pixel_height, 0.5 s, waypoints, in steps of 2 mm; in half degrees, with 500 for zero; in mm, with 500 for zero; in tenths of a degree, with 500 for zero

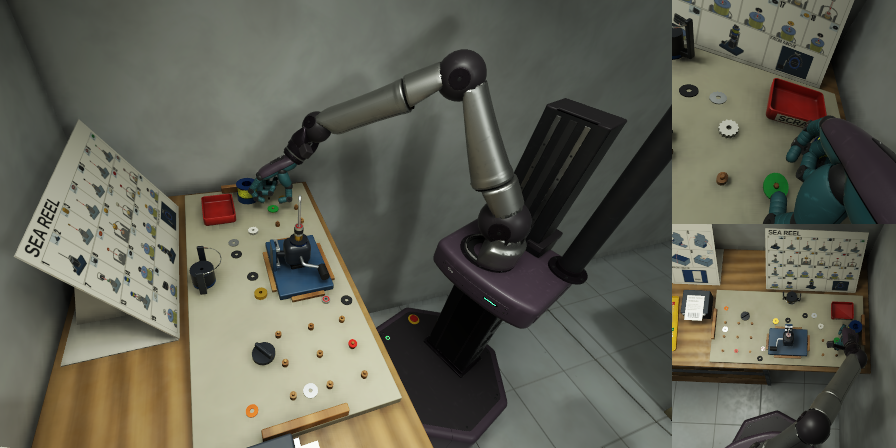R -121 580 757, 2 97 -26, -100 0 -7, 21, tips 17 22 107, 17 72 108, 6 43 74, -10 40 66, -22 39 59. Base. Camera 1484, 6 64 77, 100 -9 0

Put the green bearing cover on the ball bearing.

R272208443500500500500t500500500i500500500m500500500r500501500l500500499
